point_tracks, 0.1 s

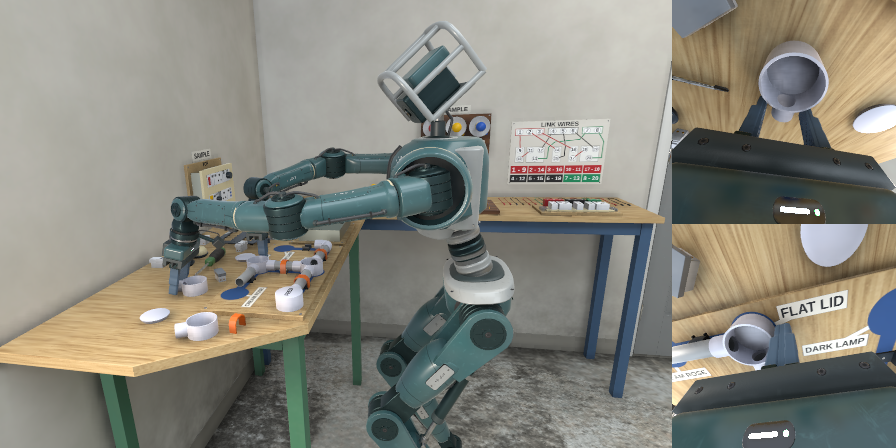R -211 102 1164, 4 96 26, 20 -27 94, 0. L -407 158 1027, -22 94 27, -6 26 -96, 45. Base. Camera 1277, -4 -96 -26
0: (259.4, 218.2, 1.133)
1: (261.7, 259.0, 1.155)
2: (264.2, 256.6, 1.174)
10: (182.6, 241.2, 0.995)
11: (171.7, 289.6, 0.996)
12: (182.7, 279.2, 1.058)
base: (0.000, 0.000, 0.000)

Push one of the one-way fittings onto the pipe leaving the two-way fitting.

10: (182.2, 241.1, 0.994)
11: (175.1, 286.1, 1.015)
12: (179.4, 281.9, 1.040)
